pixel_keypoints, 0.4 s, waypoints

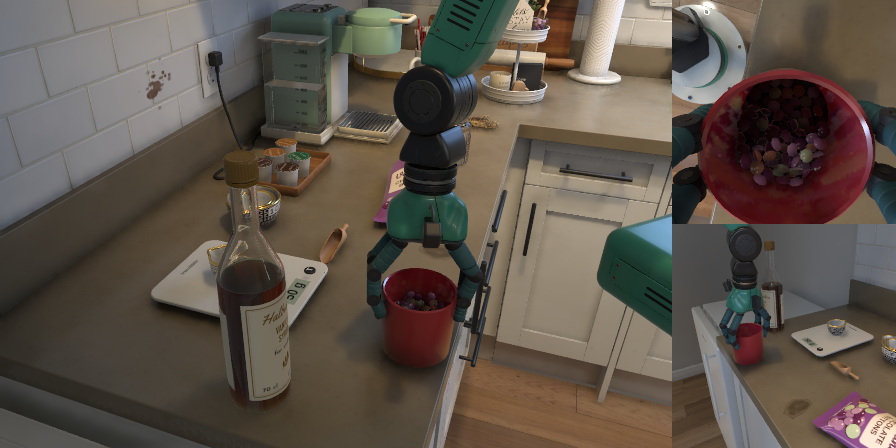R 104 97 710, -2 93 37, -100 -4 5, 77, tips 19 -45 147, 18 48 147, -18 48 146, -18 -46 146. Camera 1419, 0 -87 -49

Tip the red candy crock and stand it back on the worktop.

R589483502615620502549615501t499520498i500469496m500470496r500530496
